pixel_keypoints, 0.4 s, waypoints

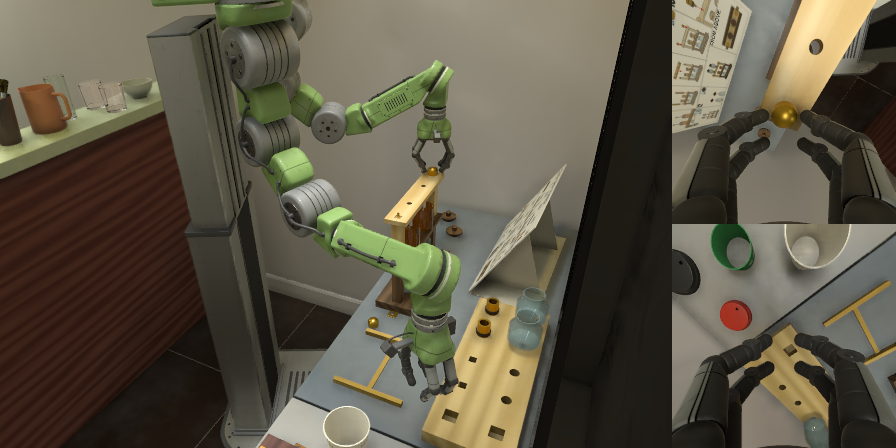R 166 292 910, 6 86 51, -44 -43 79, 24, tips 19 -20 146, 18 20 147, -18 20 146, -18 -20 147. L 278 -169 1429, 7 82 57, -99 1 11, 34, tips 18 25 147, 18 -25 147, -18 -24 146, -18 24 147. Base. Camera 878, -6 -86 -51

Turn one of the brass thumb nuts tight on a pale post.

R591663500i500500500m500500500r500500500 L594354500582415492601409509t500500500i500500500m500500500r500500500 B500500500
